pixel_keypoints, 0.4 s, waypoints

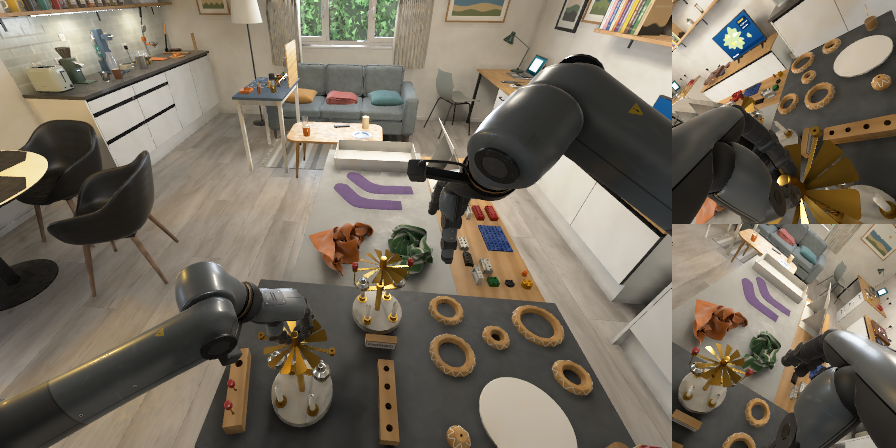R 175 9 487, 0 79 62, 17 -61 78, 96, tips 17 -13 122, 29 106 123, 6 107 125, -18 107 121. L -82 218 587, 5 75 66, -88 35 -33, 7, tips 17 -35 123, 25 -58 124, 6 -58 125, -14 -43 56. Base. Camera 792, 0 -79 -62

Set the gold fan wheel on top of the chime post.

R625406499 L448615509453671510463665506t503469486i499516493m500518490r500500500 B500500500
